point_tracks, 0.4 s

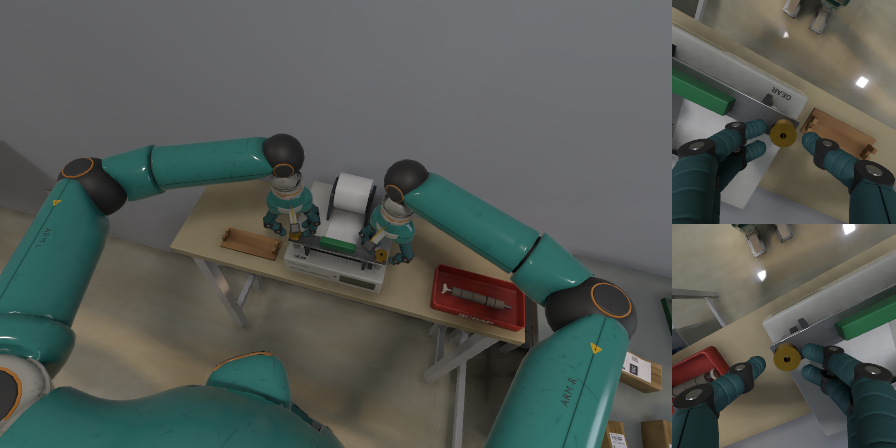R 104 61 759, -4 55 83, -77 -55 32, 34, tips 0 -27 146, 12 25 146, -12 25 147. L -93 12 781, -2 54 84, -99 13 -11, 34, tips 0 26 145, 12 -25 147, -12 -25 146. Base. Camera 1586, 4 -55 -84
0: (392.7, 220.4, 0.659)
1: (393.1, 258.4, 0.750)
2: (372.6, 244.0, 0.768)
3: (0.000, -0.027, 0.146)
4: (0.012, 0.025, 0.146)
5: (-0.012, 0.025, 0.147)
10: (288.2, 196.0, 0.680)
11: (281.1, 229.9, 0.778)
12: (305.1, 226.7, 0.784)
13: (0.000, 0.026, 0.145)
14: (0.012, -0.025, 0.147)
15: (-0.012, -0.025, 0.146)
base: (0.000, 0.000, 0.000)

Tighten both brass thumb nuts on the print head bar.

0: (392.4, 219.4, 0.660)
1: (394.1, 247.6, 0.765)
2: (370.7, 253.1, 0.755)
3: (0.000, -0.026, 0.145)
4: (0.012, 0.026, 0.146)
5: (-0.012, 0.024, 0.146)
10: (288.6, 196.0, 0.680)
11: (287.4, 238.1, 0.767)
12: (299.2, 219.5, 0.794)
15: (-0.012, -0.026, 0.146)
